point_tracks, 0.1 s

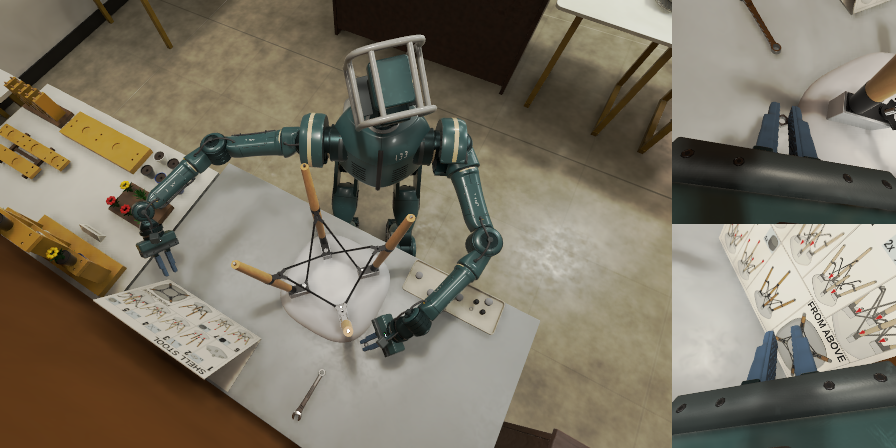R -543 152 1190, 26 92 30, -70 39 -60, 18. L 92 374 1131, -63 50 59, -32 -87 38, 12. Base. Camera 2003, -6 -40 -91
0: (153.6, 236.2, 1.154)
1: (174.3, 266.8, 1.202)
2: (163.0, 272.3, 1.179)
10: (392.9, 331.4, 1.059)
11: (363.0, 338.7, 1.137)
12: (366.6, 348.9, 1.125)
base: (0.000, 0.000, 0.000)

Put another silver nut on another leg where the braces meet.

0: (153.6, 236.2, 1.155)
1: (174.3, 266.8, 1.202)
2: (163.0, 272.3, 1.179)
10: (393.2, 328.7, 1.057)
11: (363.0, 336.1, 1.133)
12: (364.8, 342.6, 1.126)
